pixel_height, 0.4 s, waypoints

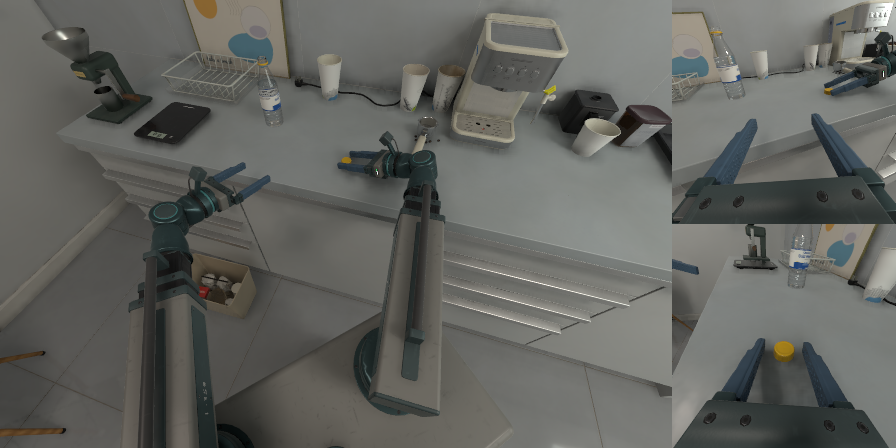R 36 536 641, -77 35 54, 57 0 82, 55. L -222 495 538, 55 18 82, 83 0 -56, 80. Camera 552, 0 80 60, 100 0 0

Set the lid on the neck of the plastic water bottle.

R347159017500500500445 L252172057500500501500
